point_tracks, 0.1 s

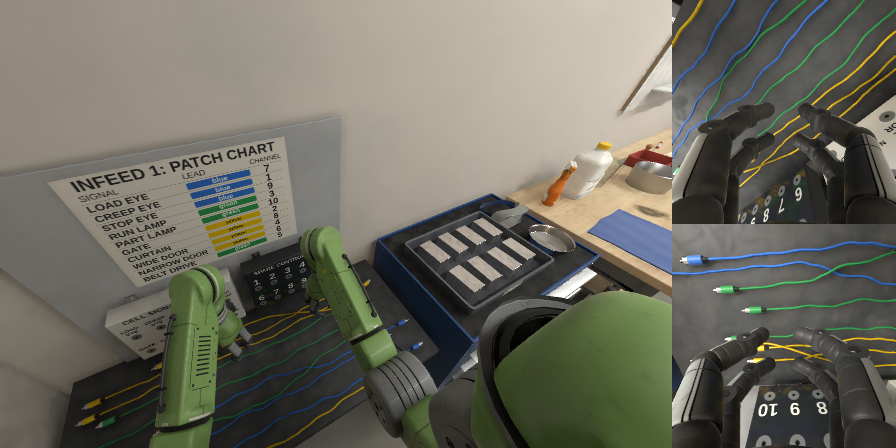R -31 237 736, 0 76 65, -90 29 -33, 23, tips 18 -22 147, 18 17 147, -18 17 147, -18 -17 147. L -262 312 647, 0 76 65, -94 -23 26, 23, tips 18 22 147, 18 -17 147, -18 -17 147, -18 17 147. Base. Head -26 41. Camera 810, 0 -76 -66
0: (322.9, 279.6, 0.658)
1: (331.2, 302.1, 0.743)
2: (317.5, 308.0, 0.729)
3: (0.018, -0.022, 0.147)
4: (0.018, 0.017, 0.147)
5: (-0.018, 0.017, 0.147)
6: (-0.018, -0.017, 0.147)
10: (217.4, 322.5, 0.568)
11: (224.5, 343.2, 0.652)
12: (238.6, 349.2, 0.641)
13: (0.018, 0.022, 0.147)
14: (0.018, -0.017, 0.147)
15: (-0.018, -0.017, 0.147)
16: (-0.018, 0.017, 0.147)
base: (0.000, 0.000, 0.000)
head: (-0.451, 0.712)

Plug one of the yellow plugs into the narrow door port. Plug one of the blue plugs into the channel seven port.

0: (312.2, 288.3, 0.647)
1: (319.7, 311.0, 0.731)
2: (309.5, 315.4, 0.720)
3: (0.018, -0.018, 0.147)
4: (0.018, 0.018, 0.147)
5: (-0.018, 0.018, 0.147)
6: (-0.018, -0.018, 0.147)
10: (211.6, 328.8, 0.565)
11: (220.4, 351.7, 0.644)
12: (232.6, 352.2, 0.643)
13: (0.018, 0.018, 0.147)
14: (0.018, -0.018, 0.147)
15: (-0.018, -0.018, 0.147)
16: (-0.018, 0.018, 0.147)
